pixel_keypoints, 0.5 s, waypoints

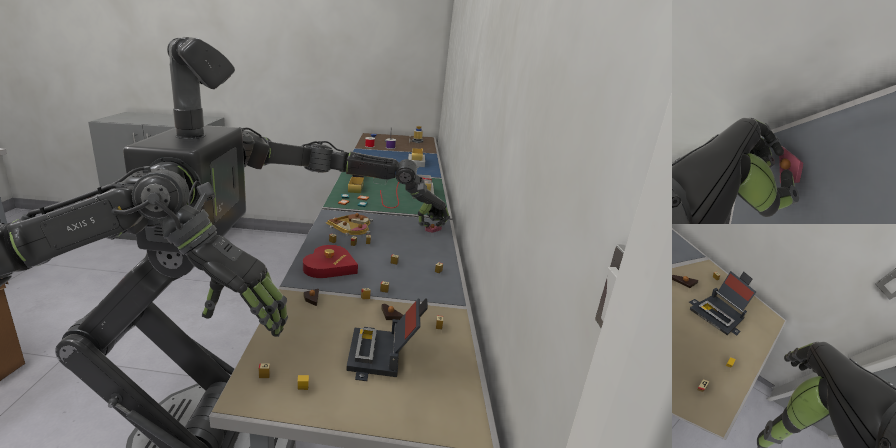R -144 143 714, -3 93 38, 99 9 -14, 96, tips 15 -12 123, 21 106 124, 4 106 125, -13 107 122, -28 104 102. L 331 11 1570, -2 93 37, -98 5 -18, 12, tips 18 -28 106, 17 -66 108, 7 -43 74, -10 -40 66, -21 -39 60. Base. Camera 611, 3 -92 -38

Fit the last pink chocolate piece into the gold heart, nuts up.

R404531500t500500500 L598456501592505501598505500t500495500i501505500m500500500r500500500l500500500 B500500500
